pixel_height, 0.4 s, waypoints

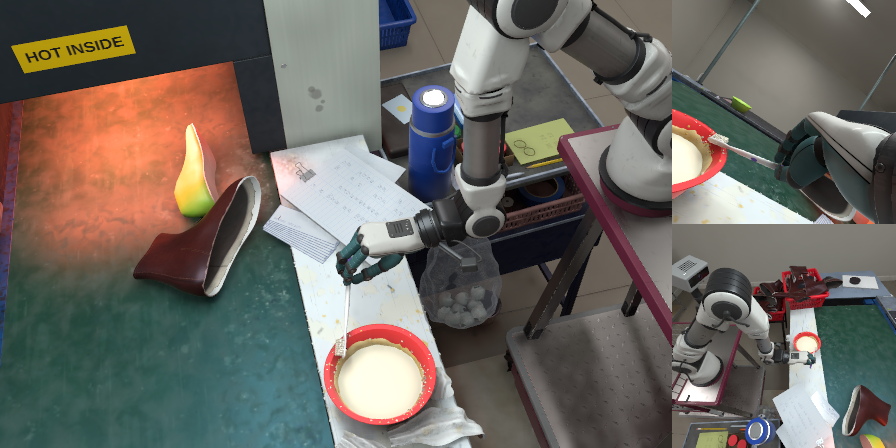R -37 1015 721, -60 79 -13, -78 -61 -13, 3, tips 15 38 124, 23 56 124, 6 57 124, -10 42 57. Camera 1128, -5 77 64, 100 6 0

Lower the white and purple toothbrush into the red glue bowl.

R358277134524498504497t500504499i500500500m500497500r500500500
